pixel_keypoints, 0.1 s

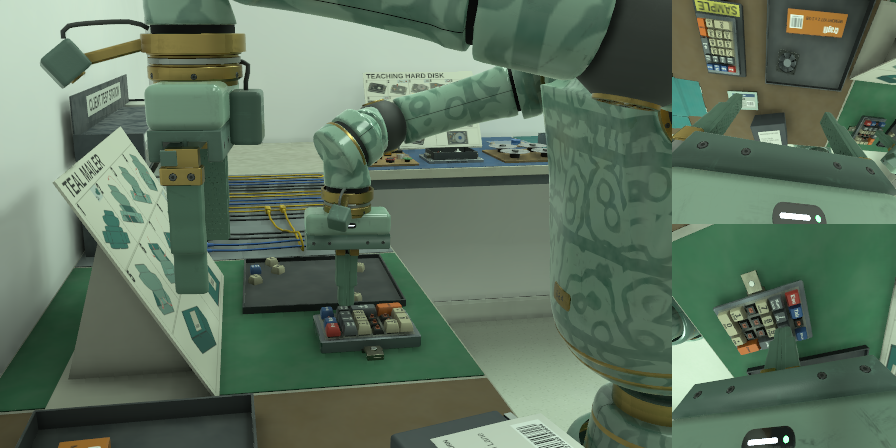R 13 98 942, -1 96 27, -100 1 -10, 0. L -96 17 501, 0 96 27, -3 -27 96, 110. Base. Camera 408, 0 -96 -27

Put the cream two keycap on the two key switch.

R511460525524584525497584524 L360285501
